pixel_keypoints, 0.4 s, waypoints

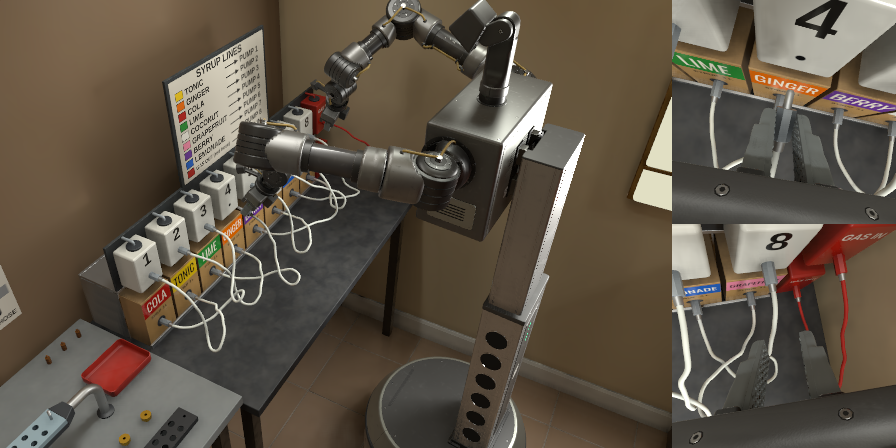R -20 -329 1987, -16 35 92, 43 -81 39, 29. L -255 -42 1759, -50 50 71, 45 -54 71, 17. Camera 1295, 1 -78 -62

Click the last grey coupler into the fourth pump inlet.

R500318500491356500497339500 L423440504408470501404476508
